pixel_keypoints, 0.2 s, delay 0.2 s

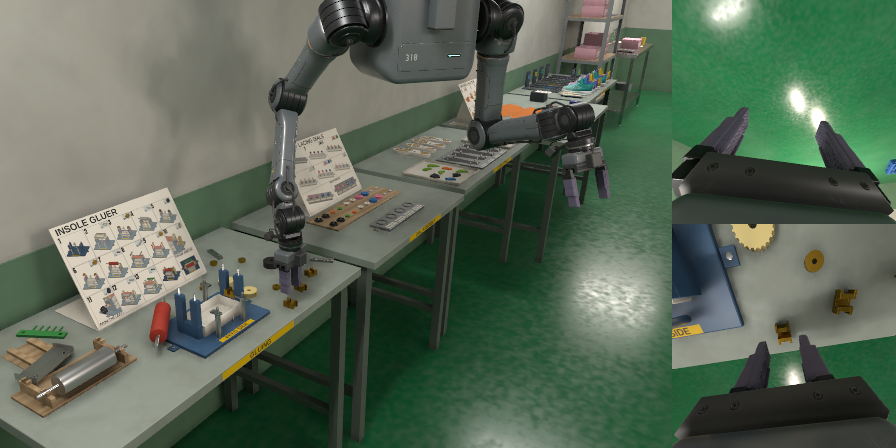R -132 179 1755, -2 92 39, 52 -32 79, 42. L 647 -66 1544, 21 97 11, 90 -24 38, 94. Base. Camera 908, 2 -92 -38

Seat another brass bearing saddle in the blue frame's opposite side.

R454547507448609506460596506 L743391500
